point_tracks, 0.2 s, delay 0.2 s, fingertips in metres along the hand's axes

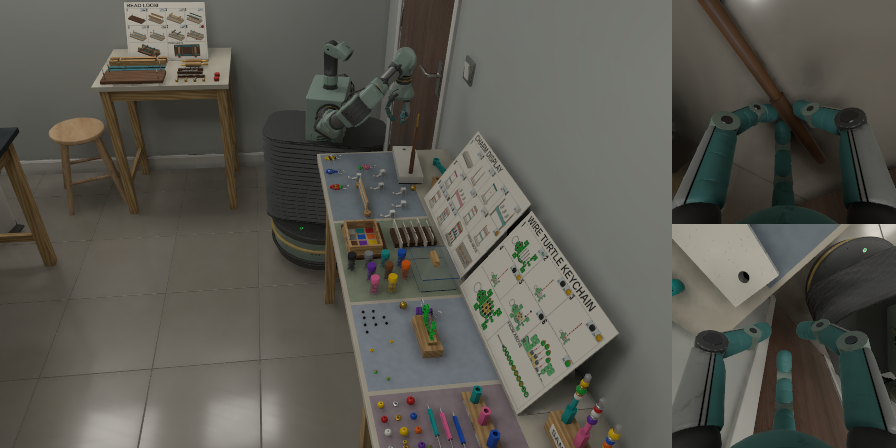R 251 -422 2104, -3 79 61, -46 -55 69, 31, tips 0 -24 146, 21 12 146, -20 12 147. L 177 -80 3171, -3 79 61, 12 -60 79, 15, tips 0 19 146, 10 -9 145, -11 -8 145. Base. Camera 1867, 3 -79 -61
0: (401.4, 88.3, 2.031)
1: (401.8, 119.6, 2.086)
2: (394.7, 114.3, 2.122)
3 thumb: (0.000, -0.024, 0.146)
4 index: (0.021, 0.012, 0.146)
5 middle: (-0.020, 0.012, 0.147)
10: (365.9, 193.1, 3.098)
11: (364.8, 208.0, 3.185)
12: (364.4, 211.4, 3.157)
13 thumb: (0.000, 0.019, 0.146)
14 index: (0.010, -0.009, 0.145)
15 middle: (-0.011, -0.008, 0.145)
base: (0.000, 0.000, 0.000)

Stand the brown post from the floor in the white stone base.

0: (401.4, 88.4, 2.031)
1: (401.8, 119.6, 2.086)
2: (394.7, 114.3, 2.122)
10: (365.8, 191.2, 3.090)
11: (364.6, 206.9, 3.170)
12: (364.4, 208.8, 3.154)
13 thumb: (0.000, 0.013, 0.144)
14 index: (0.010, -0.003, 0.144)
15 middle: (-0.011, -0.004, 0.144)
